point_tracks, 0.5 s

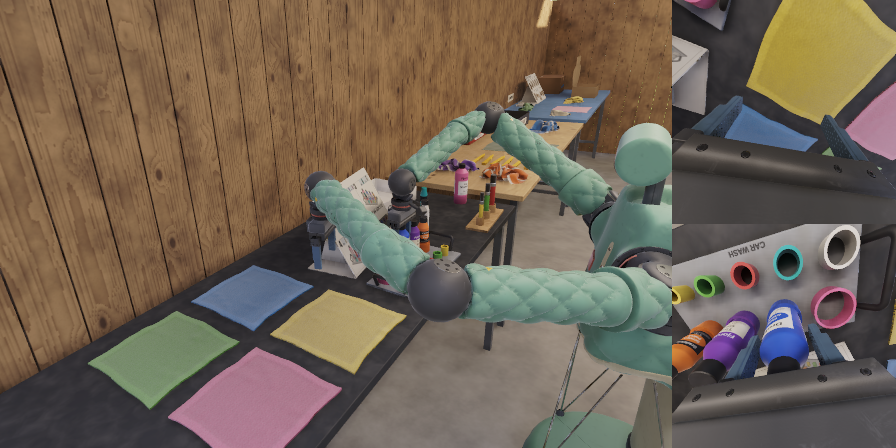R 222 58 1513, 5 92 39, -60 34 -73, 66. L -31 91 1299, 5 92 39, -31 39 -87, 110. Base. Camera 774, -5 -92 -39
0: (400.8, 207.0, 1.466)
1: (406.7, 235.5, 1.544)
2: (394.3, 244.9, 1.482)
10: (321.8, 216.0, 1.252)
11: (316.6, 264.7, 1.242)
12: (331.6, 244.7, 1.355)
base: (0.000, 0.000, 0.000)

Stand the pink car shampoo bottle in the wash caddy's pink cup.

0: (400.9, 193.9, 1.448)
1: (406.8, 223.3, 1.526)
2: (394.3, 232.4, 1.464)
10: (321.8, 216.0, 1.252)
11: (316.6, 264.7, 1.242)
12: (331.6, 244.6, 1.355)
